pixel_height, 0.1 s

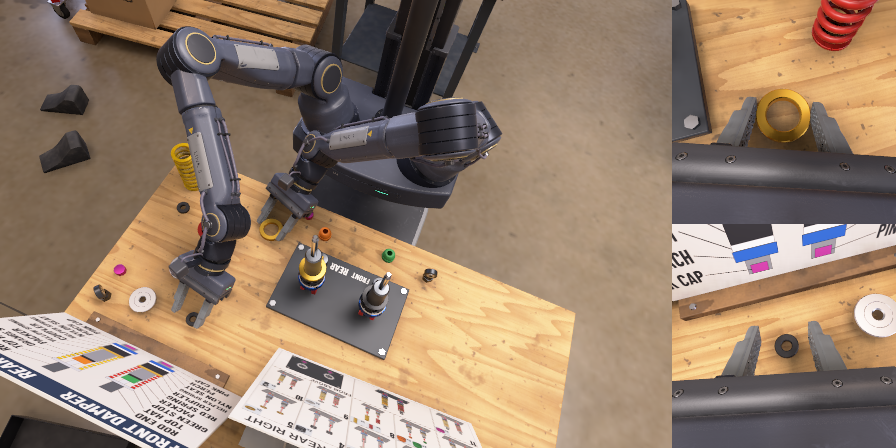R -228 864 222, -38 72 -58, -84 0 55, 48. L -77 896 441, -49 70 -52, -73 0 68, 55. Base. Camera 916, 7 89 45, 100 -8 0

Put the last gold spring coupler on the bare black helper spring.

R188312051 L278218042500501500490 B500500500
